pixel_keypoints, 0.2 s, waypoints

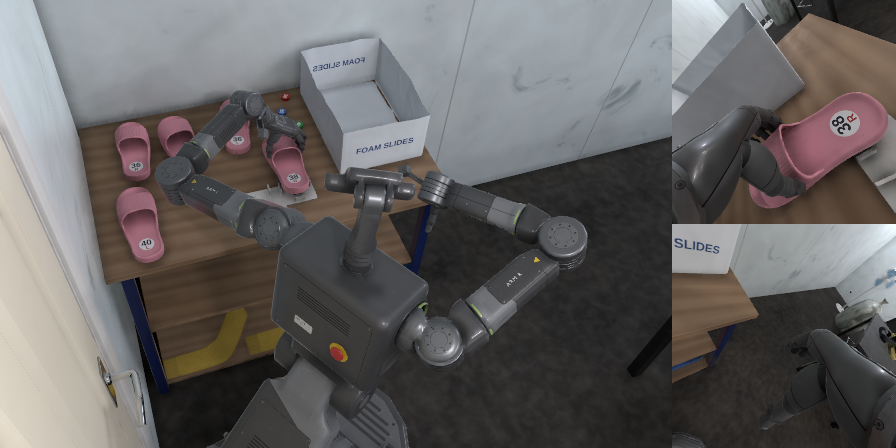R 274 -23 1743, -5 63 77, 65 -57 51, 96, tips 15 -12 123, 21 106 124, 4 106 125, -13 107 122, -28 104 102. L -150 -215 2000, -5 63 77, -95 21 -24, 79, tips 16 1 124, 21 -93 125, 4 -93 125, -13 -90 121, -27 -84 109. Base. Camera 1487, 5 -63 -78

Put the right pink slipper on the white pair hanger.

R613438500591504500617467500 L449349504436398505463390503t499468498i500519500m500511500r500503500l500500500 B500500500
